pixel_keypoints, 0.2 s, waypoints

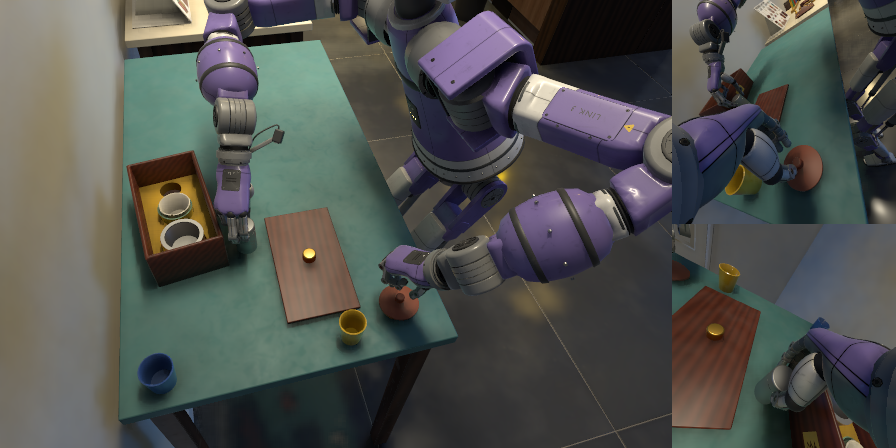R -188 5 955, -4 62 78, -6 78 -63, 37, tips 15 21 124, 24 73 126, 6 73 125, -10 40 59. L 129 117 878, -4 63 77, 73 55 -41, 28, tips 15 -26 124, 24 -68 125, 7 -69 125, -10 -40 66. Base. Camera 820, 4 -63 -77

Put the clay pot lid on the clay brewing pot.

R400435488409484485405508494t501515497i499492499m500492498r500500499 L578535500578604499556579501t500500500r500500500 B500500500
